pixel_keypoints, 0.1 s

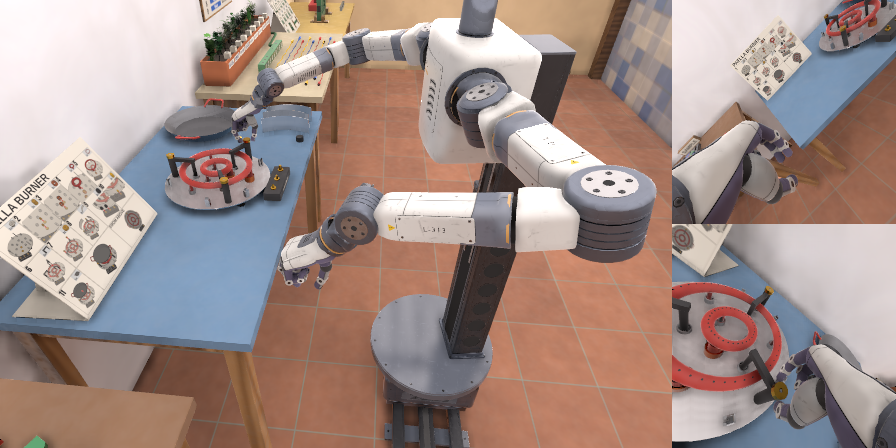R -315 -301 1504, 1 78 63, -99 -6 9, 15, tips 9 26 124, 22 67 125, 6 45 69, -10 42 61, -22 41 55. L -53 108 818, 1 77 63, 95 19 -25, 25, tips 15 -27 124, 24 -67 126, 7 -67 126, -10 -40 66, -21 -40 60. Base. Camera 819, -1 -78 -63

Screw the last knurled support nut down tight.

R405323500414371500406371500t491508500i509493500m500500499r500500500l501500499 L468511500481585501462578499t500500500m500500500r500500500l500500499 B500500500
